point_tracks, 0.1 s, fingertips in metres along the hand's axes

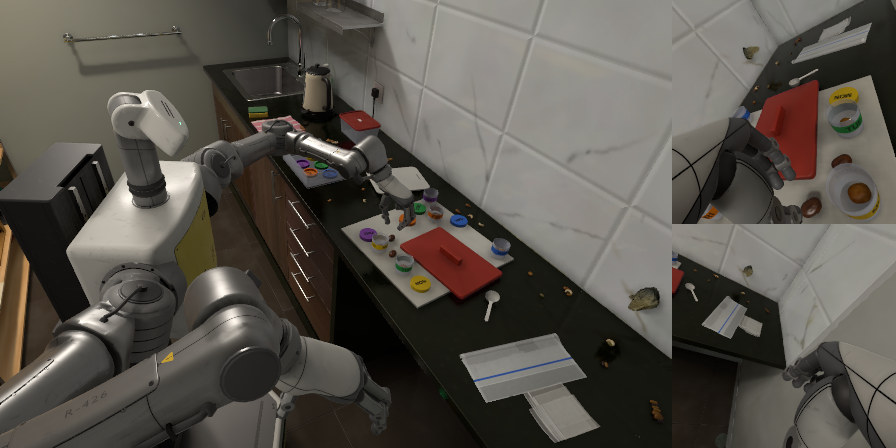R -9 243 566, -4 79 61, 100 3 3, 104, tips 9 -10 133, 25 112 135, 6 113 135, -11 113 131. L 177 -4 1285, -4 79 61, -91 -28 30, 26, tips 15 -30 134, 26 -71 135, 7 -71 135, -11 -44 71. Base. Camera 855, 4 -79 -61
0: (330.8, 350.6, 0.492)
1: (281.4, 404.1, 0.564)
2: (374.1, 405.6, 0.568)
3 thumb: (0.009, -0.010, 0.133)
4 index: (0.025, 0.112, 0.135)
5 middle: (0.006, 0.113, 0.135)
6 ring: (-0.011, 0.113, 0.131)
10: (398.6, 188.3, 1.212)
11: (386.3, 219.5, 1.292)
12: (400.6, 223.7, 1.278)
13 thumb: (0.015, -0.030, 0.134)
14 index: (0.026, -0.071, 0.135)
15 middle: (0.007, -0.071, 0.135)
16 ring: (-0.011, -0.044, 0.071)
base: (0.000, 0.000, 0.000)

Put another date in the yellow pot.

0: (330.8, 350.4, 0.492)
1: (281.3, 403.8, 0.564)
2: (373.9, 405.5, 0.568)
10: (397.9, 190.2, 1.216)
11: (385.5, 221.1, 1.296)
12: (400.0, 225.4, 1.282)
13 thumb: (0.015, -0.029, 0.134)
